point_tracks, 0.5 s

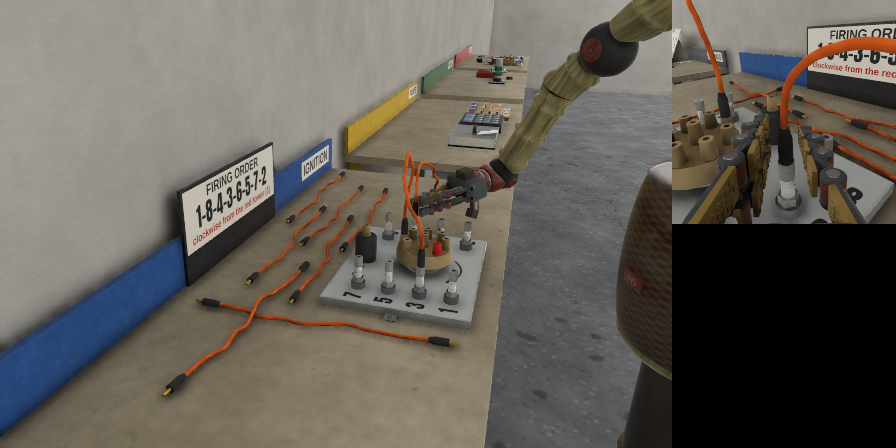R 206 -50 1357, -85 30 -44, -52 -31 79, 27. Base. Camera 572, 1 -93 -37
0: (457.1, 188.7, 1.410)
1: (426.3, 205.2, 1.339)
2: (413.8, 199.7, 1.376)
base: (0.000, 0.000, 0.000)

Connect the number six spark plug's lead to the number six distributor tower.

0: (479.4, 170.1, 1.434)
1: (451.0, 189.5, 1.367)
2: (437.9, 184.5, 1.404)
